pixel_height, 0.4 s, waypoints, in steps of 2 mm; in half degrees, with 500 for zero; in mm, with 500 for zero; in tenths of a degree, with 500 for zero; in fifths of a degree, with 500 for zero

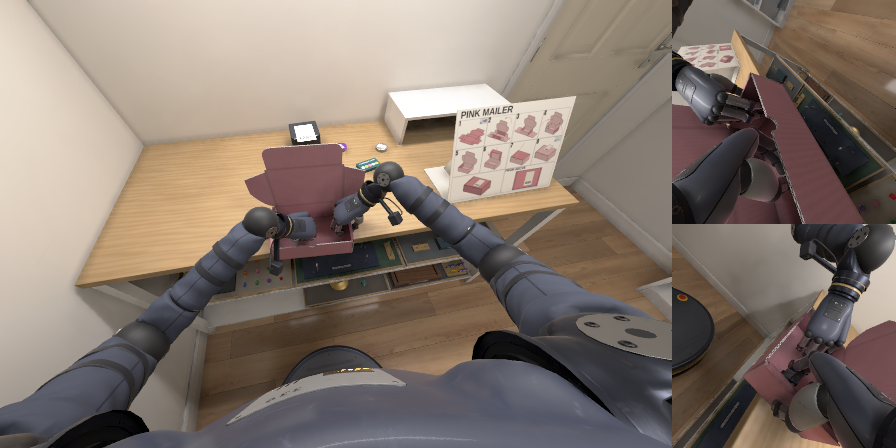R 36 576 390, 3 99 12, -96 6 -27, 15, tips 17 34 123, 23 65 125, 6 63 123, -10 42 59, -22 41 53. L -112 590 373, -27 88 38, -95 -17 -28, 5, tips 15 -36 125, 24 -57 125, 6 -57 126, -10 -40 66, -21 -39 60. Base. Head -10 55. Camera 1412, 0 81 58, 100 0 0

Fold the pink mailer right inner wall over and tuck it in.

R347228419500500501485t501528487i498482494m499486494r500499499l501501499 L298238404498500502510t501499499i505481504m500499500r500500500l500501500 B500500500
